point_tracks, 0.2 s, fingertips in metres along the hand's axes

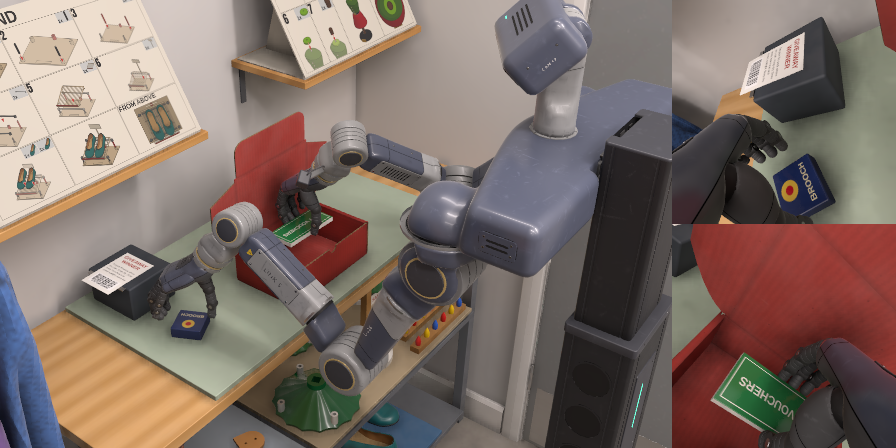R -73 -1 1716, 1 85 53, -79 -32 52, 53, tips 15 11 124, 21 79 125, 4 79 125, -12 79 121, -27 75 109. L -275 158 1579, 0 84 53, 99 9 -15, 73, tips 15 -2 125, 21 -90 125, 4 -91 125, -12 -91 122, -27 -93 108. Base. Camera 1033, 0 -85 -53
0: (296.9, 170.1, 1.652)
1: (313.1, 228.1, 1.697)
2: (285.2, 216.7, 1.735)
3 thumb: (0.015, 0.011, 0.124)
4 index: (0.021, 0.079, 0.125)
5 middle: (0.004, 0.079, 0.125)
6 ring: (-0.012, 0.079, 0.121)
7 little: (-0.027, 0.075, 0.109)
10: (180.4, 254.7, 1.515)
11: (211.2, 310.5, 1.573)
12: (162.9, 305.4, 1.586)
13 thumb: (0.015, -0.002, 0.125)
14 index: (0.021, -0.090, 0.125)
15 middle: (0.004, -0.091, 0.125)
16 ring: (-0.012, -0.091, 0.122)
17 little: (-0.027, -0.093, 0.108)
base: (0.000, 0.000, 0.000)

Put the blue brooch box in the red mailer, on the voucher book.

0: (297.3, 185.1, 1.671)
1: (310.5, 240.9, 1.720)
2: (288.5, 231.6, 1.751)
3 thumb: (0.015, 0.027, 0.122)
4 index: (0.021, 0.070, 0.124)
5 middle: (0.004, 0.074, 0.124)
6 ring: (-0.012, 0.077, 0.122)
10: (181.7, 263.1, 1.525)
11: (210.3, 318.2, 1.582)
12: (166.3, 313.2, 1.595)
13 thumb: (0.015, -0.006, 0.125)
14 index: (0.021, -0.088, 0.125)
15 middle: (0.004, -0.090, 0.125)
